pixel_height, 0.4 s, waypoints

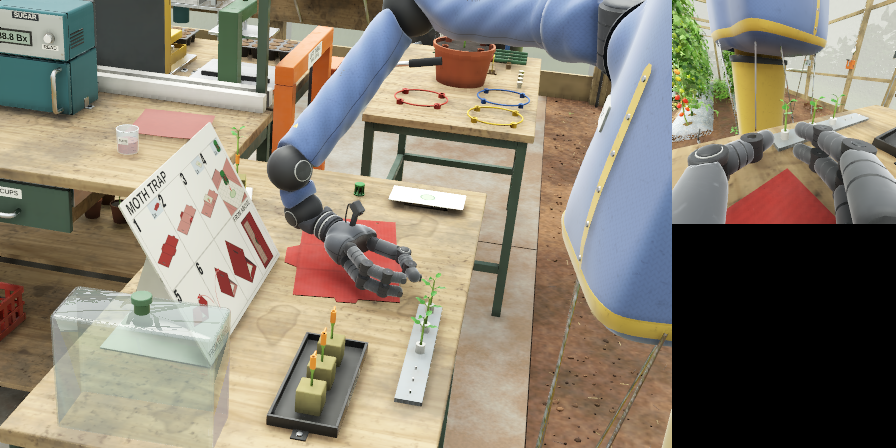R 178 830 1572, 73 17 -66, -68 0 -74, 25, tips 0 -24 177, 15 23 178, -15 23 178. Base. Camera 879, 3 42 91, 100 -7 0

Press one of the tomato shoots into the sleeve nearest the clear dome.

R416283050500501500493t500504500i500496500m500496500 B500500500
